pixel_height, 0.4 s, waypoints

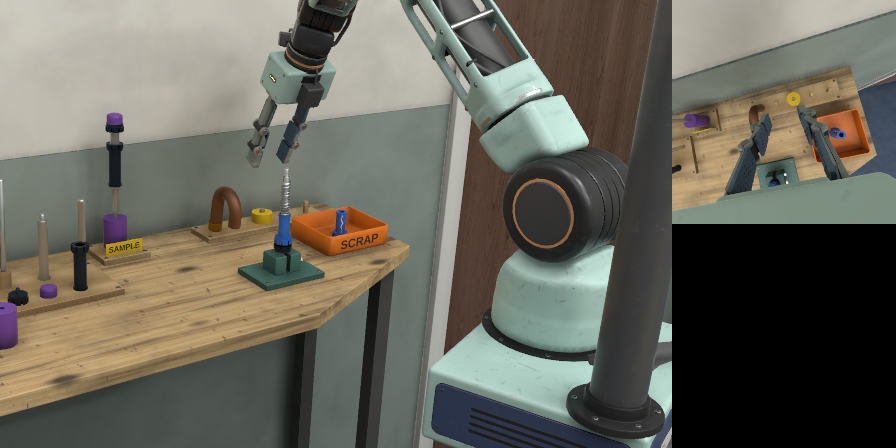R -75 470 1612, -26 91 32, 79 0 62, 48. Camera 624, 2 34 94, 100 -7 0

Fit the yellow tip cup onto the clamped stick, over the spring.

R263185076501500501500
